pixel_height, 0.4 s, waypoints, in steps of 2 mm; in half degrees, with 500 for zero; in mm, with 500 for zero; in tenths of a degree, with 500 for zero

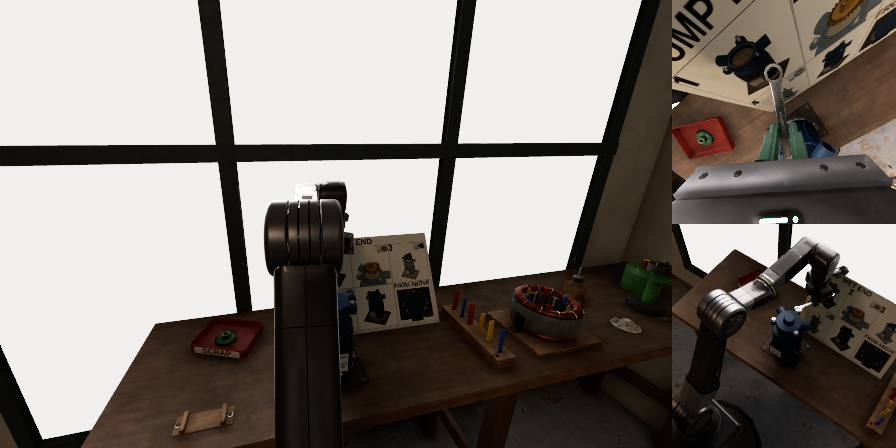R -11 374 712, -1 100 0, 95 1 -30, 13. Base. Camera 1350, 0 30 95, 100 0 0

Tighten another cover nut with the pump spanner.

R340274488500539498487 B500500500
